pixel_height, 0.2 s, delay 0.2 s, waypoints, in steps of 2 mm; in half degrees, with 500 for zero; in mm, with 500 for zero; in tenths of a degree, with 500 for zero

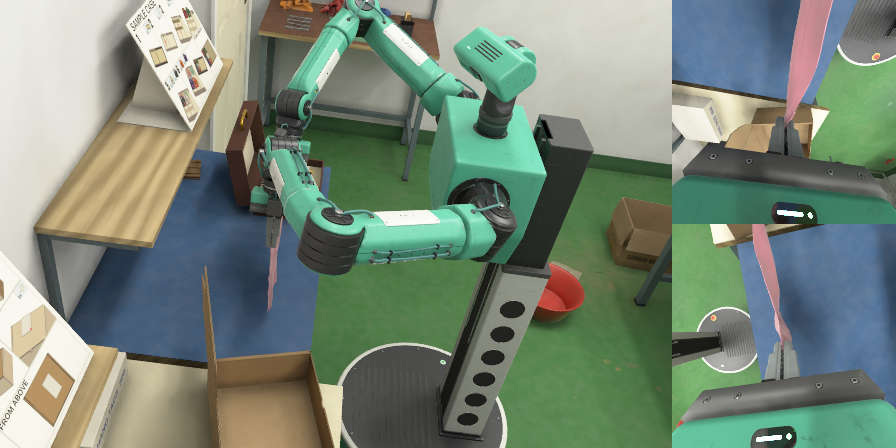R -17 956 1385, -4 93 -36, -100 -1 6, 2. L -28 957 1158, -2 95 -32, 100 0 -5, 2. Base. Camera 2007, 8 61 79, 99 -13 0

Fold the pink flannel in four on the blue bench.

R281188521500500500501 L270244520500500500502 B500500500
